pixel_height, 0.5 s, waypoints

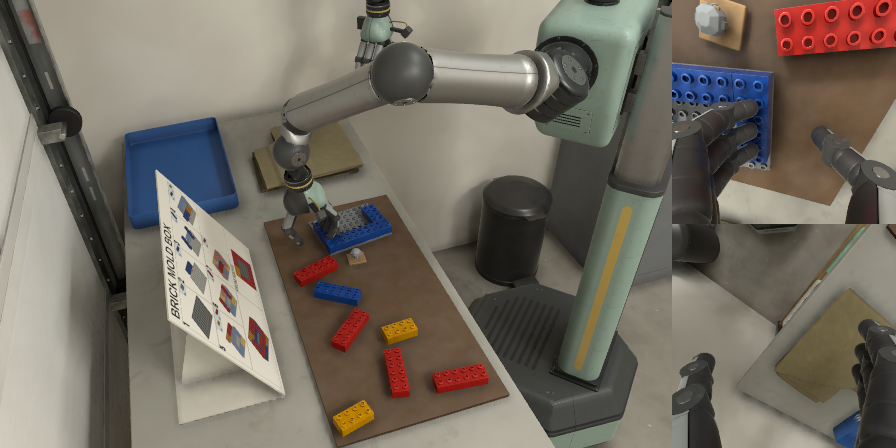R 73 703 1487, 0 100 0, -52 0 -85, 126, tips 0 -75 145, 23 74 147, 0 74 147, -23 74 147. L -102 892 1053, 11 99 6, -90 12 -41, 49, tips 0 35 145, 23 -32 145, 0 -32 146, -23 -31 146. Base. Camera 938, -4 64 77, 100 6 0

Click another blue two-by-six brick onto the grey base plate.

R376069233500500500500 L314239028498500501501t500500500i500497503m500498502r500498502 B500500500
